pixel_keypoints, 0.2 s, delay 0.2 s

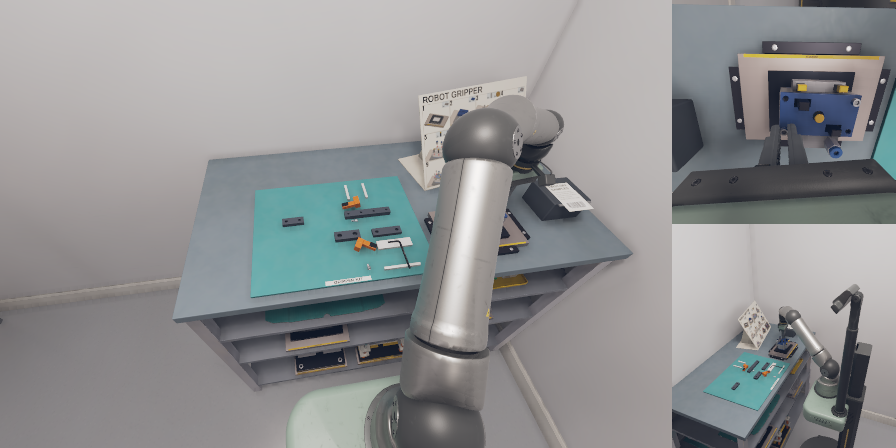R 459 -67 805, 0 66 75, -97 19 -17, 9. Base. Head -9 49. Camera 661, 0 -66 -75

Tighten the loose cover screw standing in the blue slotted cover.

R681413502664464498657464504 B500500500 E499500
